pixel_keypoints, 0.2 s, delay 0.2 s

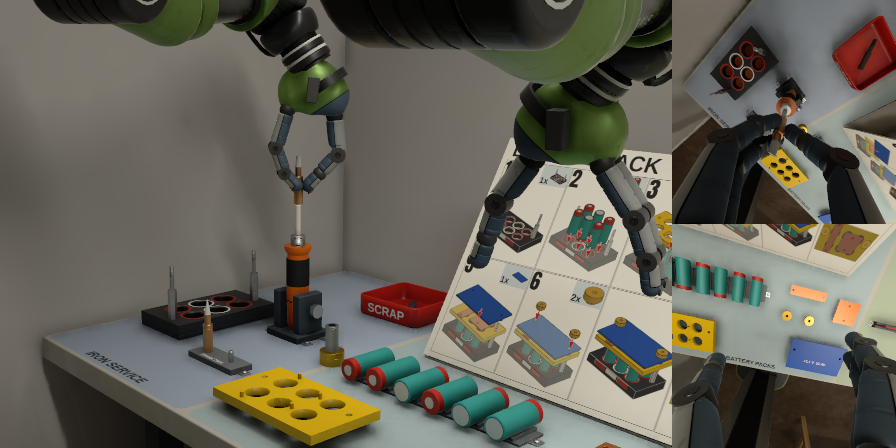R 192 32 746, 1 97 24, 87 11 -49, 126, tips 0 -75 146, 12 74 147, -12 74 147. L -43 -57 1143, -13 98 17, 99 13 1, 0, tips 0 8 145, 12 -11 146, -12 -7 146. Base. Camera 1178, 1 -98 -20

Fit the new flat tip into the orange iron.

R732344499643540500814573500 L477302501475443501457439501t500498499i500503499m500500499 B500500500
